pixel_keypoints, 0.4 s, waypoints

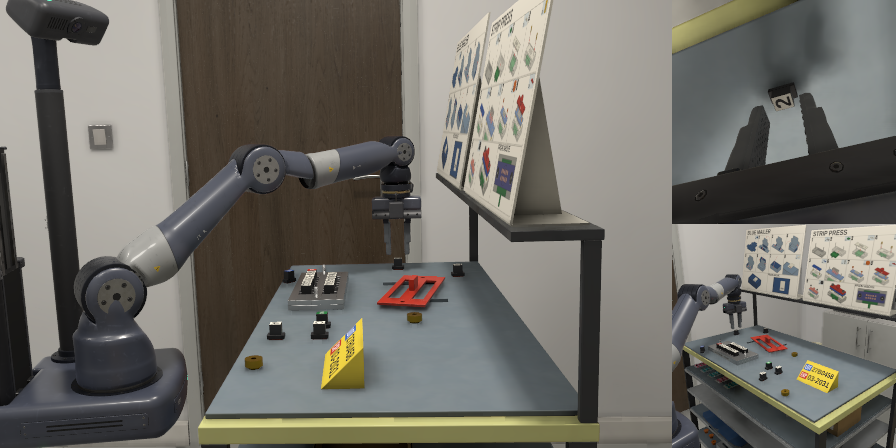R 143 58 1523, 4 99 14, 99 -2 -12, 31. Base. Camera 342, -4 -99 -15

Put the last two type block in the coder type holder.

R559474501549550502571549502
